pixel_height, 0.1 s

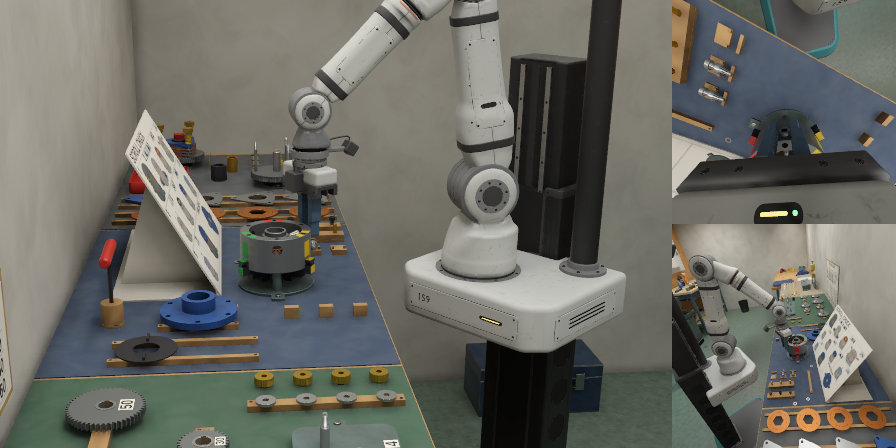R -46 517 1658, 0 100 0, 60 0 -80, 17. Base. Camera 611, 0 29 96, 100 -1 0

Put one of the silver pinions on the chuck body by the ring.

R308227093500500501513 B500500500
